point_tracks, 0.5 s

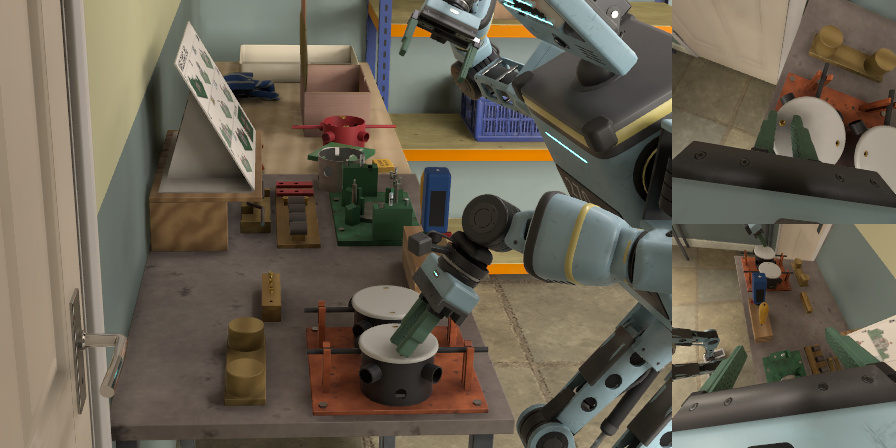R 183 -303 2039, -32 85 -42, -91 -40 -12, 110. L 94 165 1516, -58 79 18, -21 -35 91, 21. Camera 1630, 2 -93 -37
0: (450.4, 11.7, 2.089)
1: (463.6, 75.5, 2.047)
2: (401.3, 46.3, 2.031)
10: (454.4, 273.7, 1.495)
11: (398.8, 335.0, 1.534)
12: (406.5, 348.2, 1.497)

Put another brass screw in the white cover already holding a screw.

10: (453.8, 257.3, 1.489)
11: (398.1, 319.1, 1.529)
12: (405.5, 332.0, 1.492)
